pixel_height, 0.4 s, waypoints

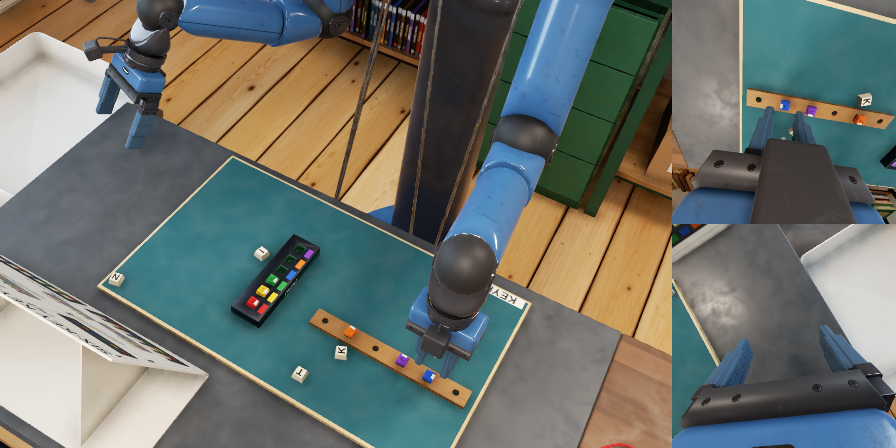R -323 920 997, -38 89 -27, -63 -3 78, 94. L 198 947 562, 0 100 0, -86 0 51, 30. Base. Camera 1015, 4 76 65, 100 -6 0

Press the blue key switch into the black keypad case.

R119123095 L433362060500500500500 B500500499
